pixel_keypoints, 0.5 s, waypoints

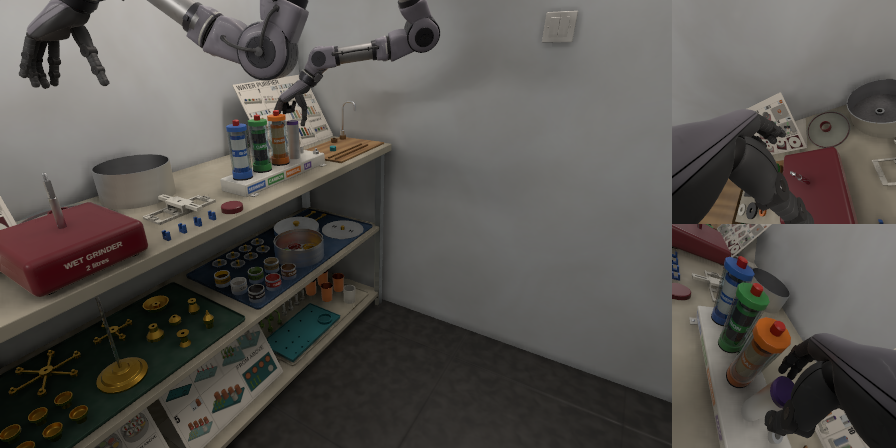R -146 -338 1373, 3 90 43, -100 5 -4, 52, tips 15 13 124, 24 80 125, 5 81 125, -11 40 65, -27 38 59. L -496 -275 783, 3 91 42, 99 4 -17, 96, tips 15 12 123, 26 -105 124, 5 -106 125, -16 -106 122, -40 -102 103. Base. Camera 1252, -3 -91 -42

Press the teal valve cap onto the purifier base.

R461269513472325513454326512t500505500i500495500m500495500r500500501l500500501 L221179500 B500500500
